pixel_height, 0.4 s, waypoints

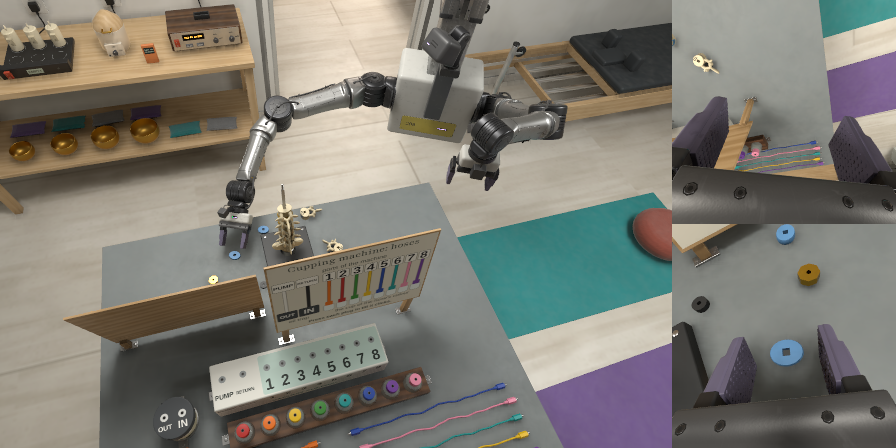R -275 1204 691, -11 52 -85, -99 0 13, 59. L 409 865 717, 0 100 0, 98 0 -18, 94. Base. Camera 1258, 5 84 54, 100 -5 0

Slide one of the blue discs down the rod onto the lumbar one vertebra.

R233252023500503500500 L468179393 B500500500
